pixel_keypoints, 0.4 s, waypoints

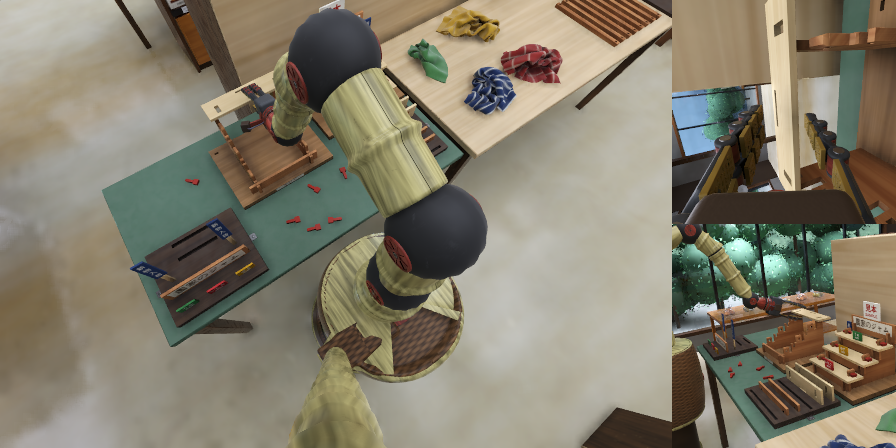R -266 -404 901, -50 -58 64, 21 64 74, 49. Base. Camera 911, 0 -36 -93

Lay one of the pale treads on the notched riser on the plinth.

R411273429400266484420317468 B500500500
